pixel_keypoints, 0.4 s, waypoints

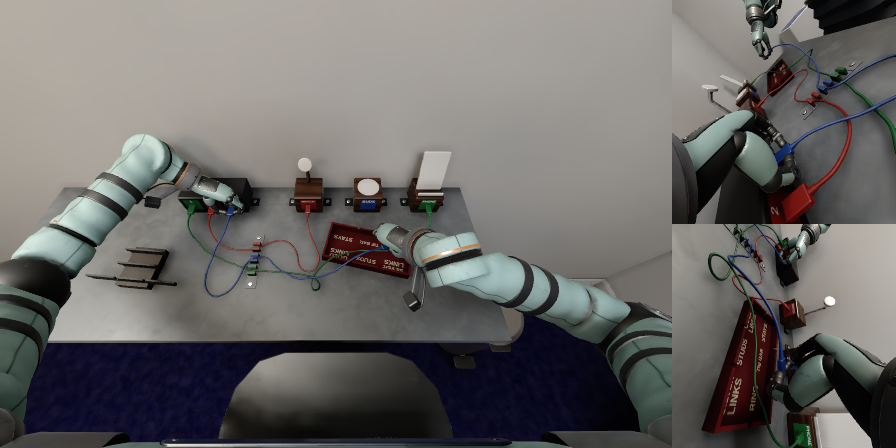R 115 45 547, 20 27 94, -71 -62 32, 0, tips 20 32 88, 15 49 92, 5 38 52. L -257 -25 642, 10 58 81, -99 3 11, 5, tips 15 -26 90, 15 -50 91, 6 -38 53. Base. Head 0 50. Camera 556, 0 -54 -84

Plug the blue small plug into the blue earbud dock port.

R541561472553593453550579460t499519487i505479483m500500500 L373432501394484500401484501t499491496i502510494m500500500 B500500500
